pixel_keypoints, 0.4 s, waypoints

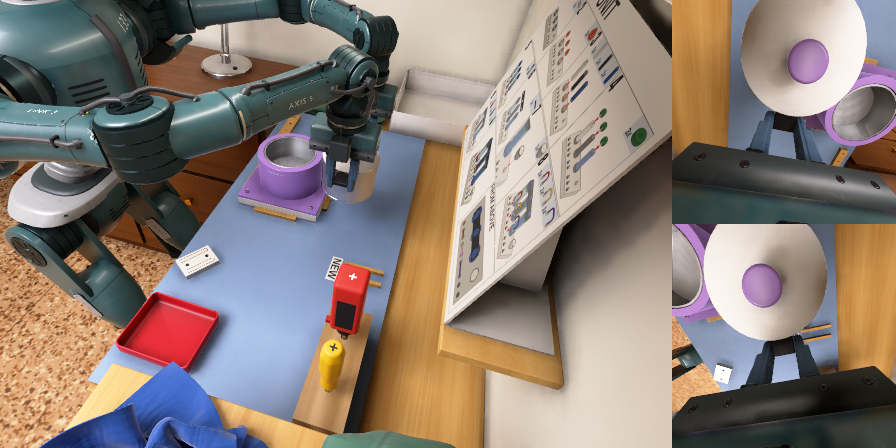R 9 -77 740, -7 69 72, 96 24 -14, 28. L 50 -176 842, -8 69 72, -96 -25 14, 28. Base. Camera 654, 7 -70 -71

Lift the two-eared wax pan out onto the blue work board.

R520420567509491556519495561 L538356559526424550534428555 B500500500
